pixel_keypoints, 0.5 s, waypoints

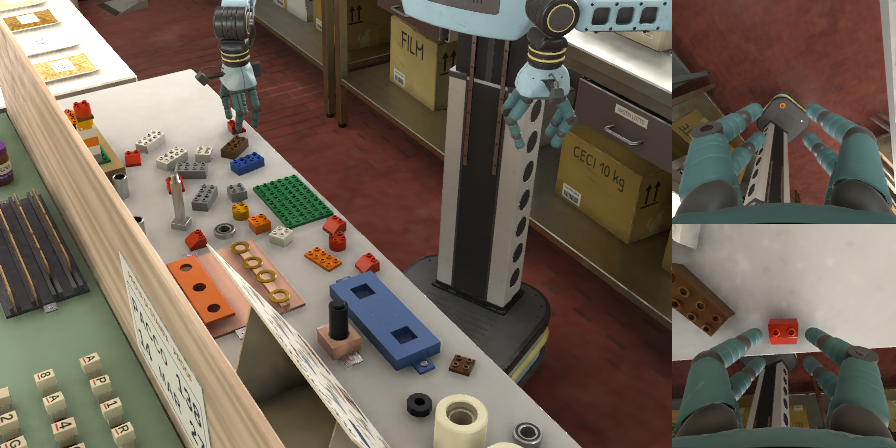R -209 -235 1874, 2 82 58, -44 -51 74, 44, tips 19 -30 131, 19 30 131, -19 30 131, -19 -30 131. L 341 -152 1445, 2 82 57, -100 4 -3, 44, tips 19 30 131, 19 -30 131, -19 -30 131, -19 30 131. Base. Camera 899, -2 -82 -57

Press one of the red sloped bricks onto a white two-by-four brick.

R401271502408350508403341496t500511499i500485498m500485498r500515498 L706270500t500500500i500500500m500500500r500500500
